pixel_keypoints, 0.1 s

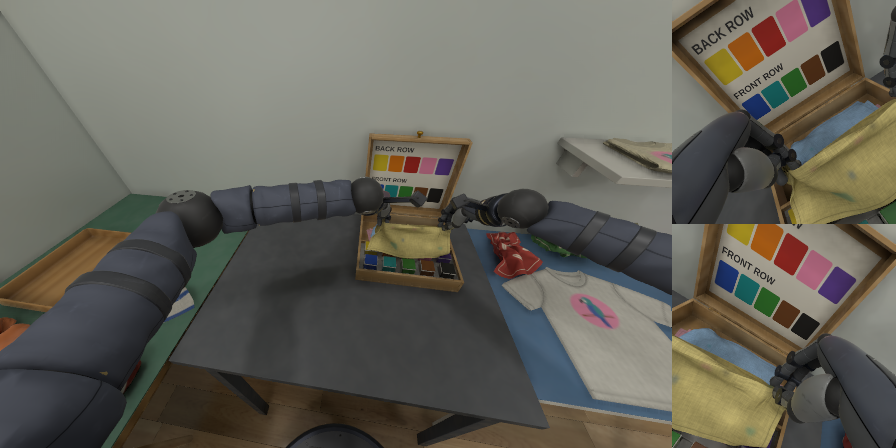R 307 9 634, -16 62 77, 9 -77 63, 0, tips 17 47 122, 25 57 126, 6 55 124, -10 43 55, -22 42 50. L 136 -7 651, 21 65 73, -23 76 -61, 0, tips 16 -66 114, 25 -45 123, 5 -39 118, -10 -43 56, -22 -42 51. Base. Head 5 42. Camera 1370, 0 -74 -67

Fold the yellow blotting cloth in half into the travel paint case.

R632459521607506521605498520t500508497i497492497m500495497r500500500l500500500 L542447522545498522545490521t502493496i495509495m500502499r500500500l500500500 B500500500 E500500
